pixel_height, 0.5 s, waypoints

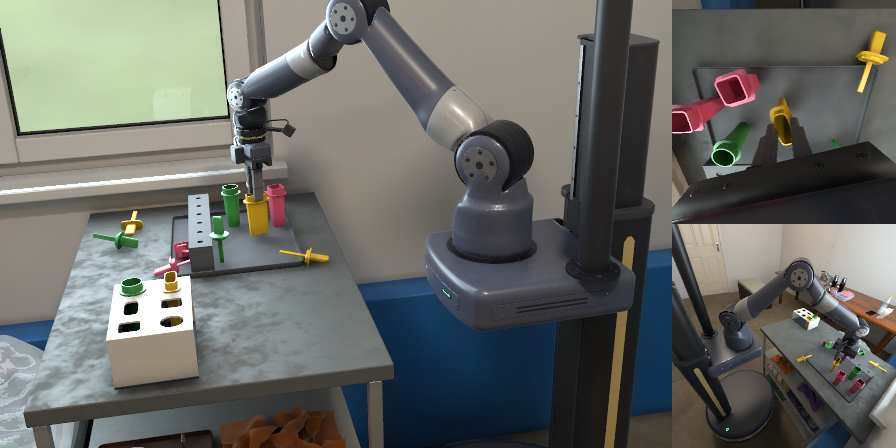R -204 570 1669, 0 100 0, 44 0 -90, 20. Base. Camera 683, -2 36 93, 100 4 0

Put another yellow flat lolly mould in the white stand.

R245158202500488500491 B500500500
